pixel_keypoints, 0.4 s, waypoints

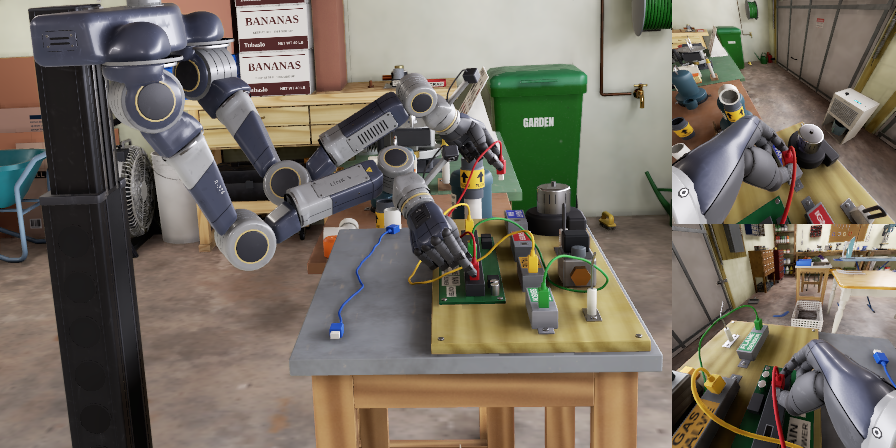R 229 74 1674, 64 77 4, -19 20 -96, 6, tips 16 32 124, 15 62 125, 7 45 62, -10 43 56, -22 42 51. L 329 -123 1991, 63 78 0, -31 24 -92, 7, tips 15 -33 124, 16 -63 125, 6 -45 62, -10 -43 56, -22 -42 51. Base. Camera 556, -5 -97 -24

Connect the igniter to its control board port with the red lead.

R588484501633561502631567499t500496500i500504500m500500500r500500500l500500500 L624339500660410502662407499t501493498i501507498m500500500r500500500l500500500 B500500500
